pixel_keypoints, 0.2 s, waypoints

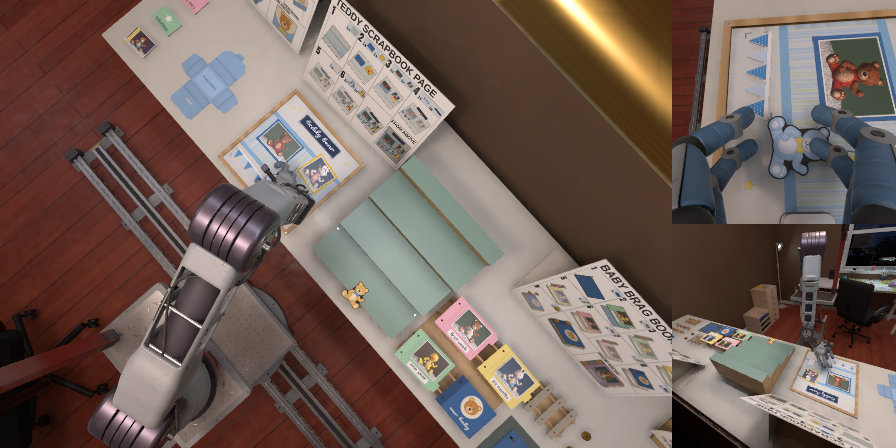R -196 -140 1170, -38 -37 85, 76 -65 6, 54, tips 18 -35 146, 18 34 146, -18 34 145, -18 -36 146. Base. Camera 1192, -1 -6 -100

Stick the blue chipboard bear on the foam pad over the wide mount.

R444448505424445504445419505t500499500i500501500m500511501r500499500 B500500500
